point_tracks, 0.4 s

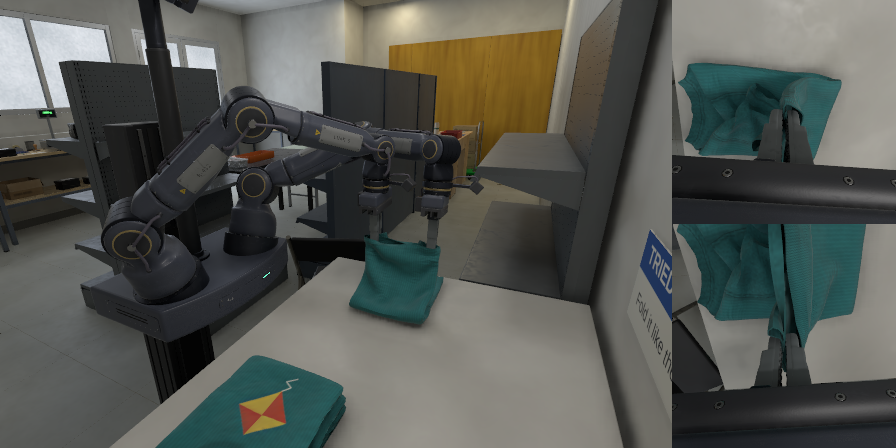R 102 30 933, 2 94 33, -46 30 -83, 4. L 231 49 871, -5 98 18, -40 15 -90, 4. Base. Camera 1302, -3 -94 -33
0: (375.2, 189.5, 0.893)
1: (376.3, 233.1, 0.943)
2: (372.8, 236.2, 0.923)
10: (435.5, 193.7, 0.849)
11: (429.8, 244.1, 0.860)
12: (431.4, 242.2, 0.882)
base: (0.000, 0.000, 0.000)

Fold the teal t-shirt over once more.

0: (380.8, 197.2, 0.938)
1: (381.7, 238.2, 0.989)
2: (378.3, 241.6, 0.968)
10: (438.5, 201.3, 0.896)
11: (433.2, 249.0, 0.907)
12: (434.3, 247.5, 0.925)
